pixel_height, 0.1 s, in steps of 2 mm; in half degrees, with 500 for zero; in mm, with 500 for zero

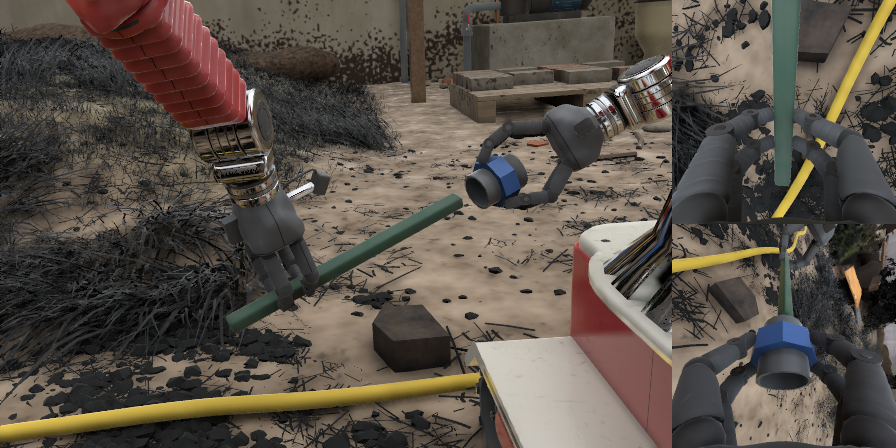R 218 222 890, -88 47 2, -44 -84 33, 57, tips 19 -37 146, 18 36 146, -18 35 146, -18 -36 146. L -80 312 752, 16 94 32, 46 21 -86, 15, tips 18 15 145, 18 -16 145, -18 -16 145, -18 15 145. Camera 448, -2 29 96, 100 7 0

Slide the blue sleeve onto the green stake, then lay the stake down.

R495179113500500500485t500512498i500483497m500485497r500518497 L289287068500500500485t500472483i500539476m500538477r500461476
